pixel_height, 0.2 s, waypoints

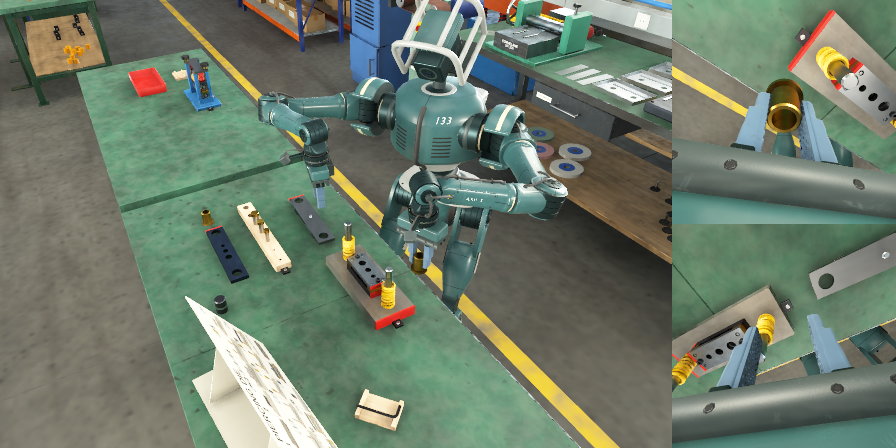R -80 846 1233, 1 100 0, -21 0 98, 47. L 171 855 971, 0 100 0, -77 0 64, 29. Base. Camera 1067, -2 61 80, 100 4 0

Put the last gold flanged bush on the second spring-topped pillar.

R299194214500500500500 L397252221500511501472 B500500500
